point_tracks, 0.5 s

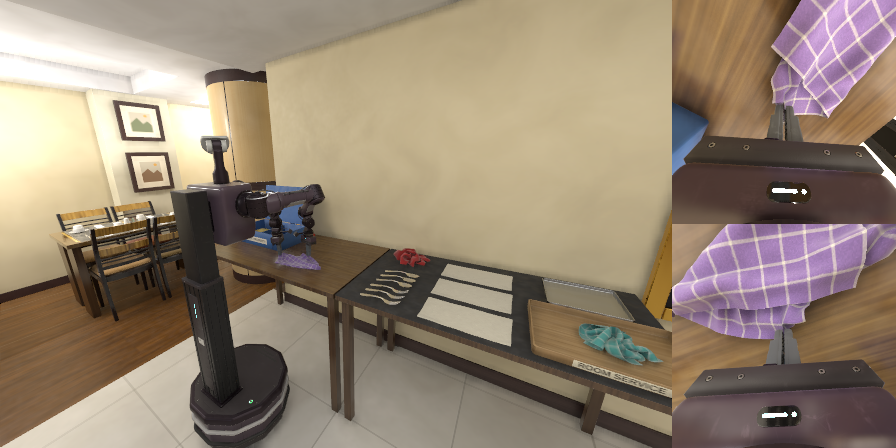R -177 192 1644, -1 97 23, -65 -18 74, 2. L -367 192 1667, 8 96 26, -7 26 -96, 3. Base. Camera 656, -3 -96 -26
0: (307.4, 234.8, 1.617)
1: (308.6, 253.1, 1.636)
2: (306.7, 252.2, 1.652)
10: (276.5, 234.9, 1.636)
11: (278.6, 252.9, 1.656)
12: (279.5, 251.6, 1.678)
base: (0.000, 0.000, 0.000)

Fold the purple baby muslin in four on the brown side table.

0: (307.4, 234.2, 1.618)
1: (308.4, 252.5, 1.637)
2: (306.7, 251.6, 1.652)
10: (276.5, 234.2, 1.636)
11: (278.5, 252.4, 1.654)
12: (279.6, 250.9, 1.679)
